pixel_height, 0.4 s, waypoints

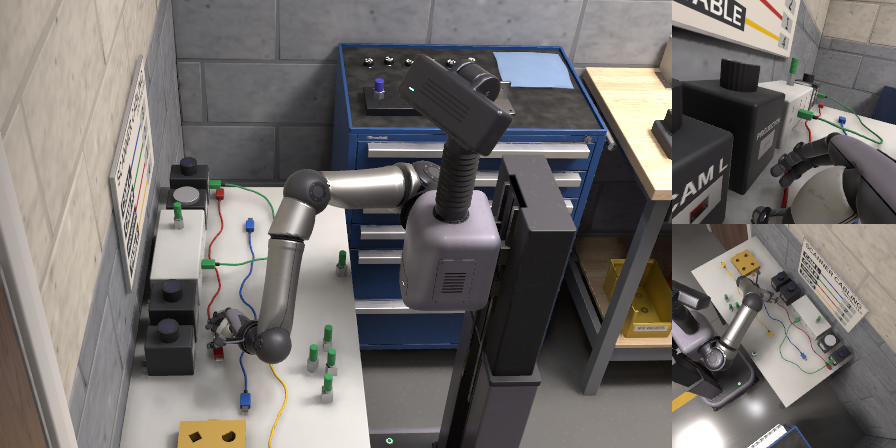R -189 1283 1167, -66 75 12, -5 -19 98, 29, tips 12 18 105, 20 60 105, 5 60 105, -8 34 55. Base. Camera 1311, 3 64 77, 100 -5 0

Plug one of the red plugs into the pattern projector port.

R211330043508447489501t500500500i500500500m500500500r500500500
